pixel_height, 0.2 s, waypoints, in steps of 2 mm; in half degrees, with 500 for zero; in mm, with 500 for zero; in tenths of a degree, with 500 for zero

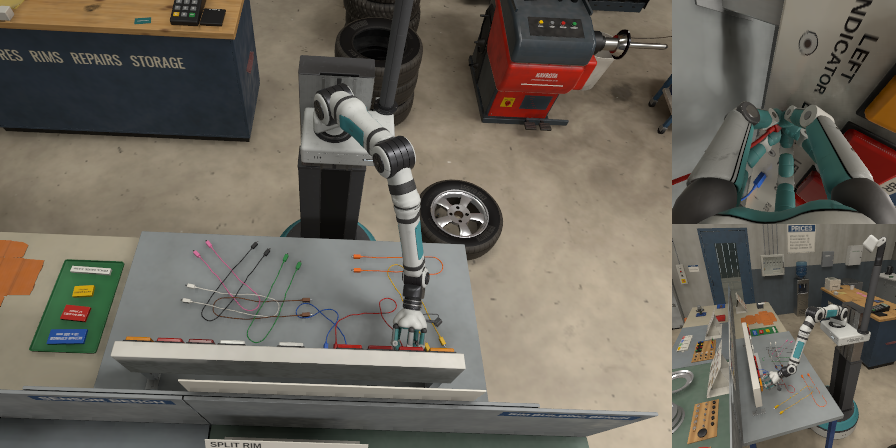R 272 1396 417, -12 47 -87, -64 -71 -29, 4, tips 0 -15 145, 5 -8 142, 5 2 140, -2 9 142, -12 5 143. Base. Camera 2393, 3 84 54, 100 -4 0

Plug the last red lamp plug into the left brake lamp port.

R404355499500500500510t500524483i477514478m485484481r513476478l530498477 B500500500
